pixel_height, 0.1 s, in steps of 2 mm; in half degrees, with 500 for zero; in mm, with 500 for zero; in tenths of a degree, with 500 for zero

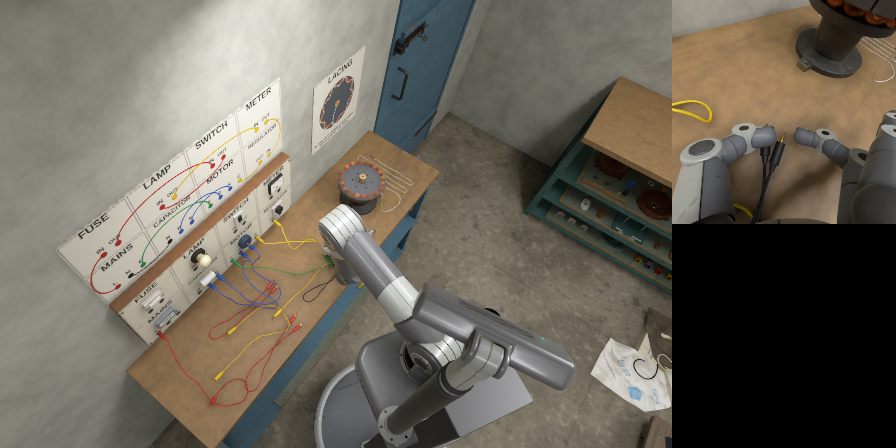R 139 1538 878, -2 64 77, 98 -13 14, 21, tips 0 -22 157, 30 125 157, 0 22 160, -30 125 157. Base. Camera 2381, 6 85 53, 100 -7 0

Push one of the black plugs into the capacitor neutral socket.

R340240419500500499507t500492505i500500500m500501500r500499500 B500500500
